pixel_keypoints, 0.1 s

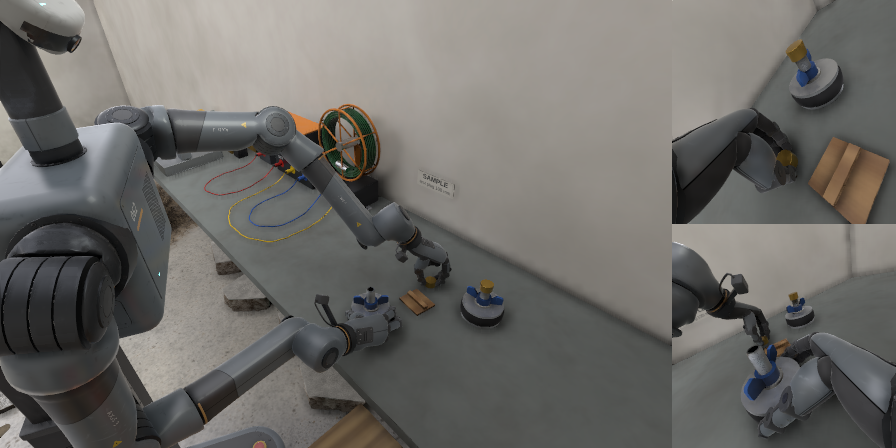R 86 219 932, 9 -2 100, 100 -2 -9, 89, tips 17 -8 123, 28 96 125, 6 98 125, -14 43 56. L 253 150 1031, 6 82 57, -100 9 -3, 21, tips 17 -28 123, 25 -65 125, 6 -66 124, -13 -40 65. Base. Camera 1595, -6 -82 -57

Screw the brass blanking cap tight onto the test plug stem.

R534656501515633500554634502t503530503i500483501m498486500r500500500 L597525493588578494597577494t502483495i499510497m500509497r500500497 B500500500
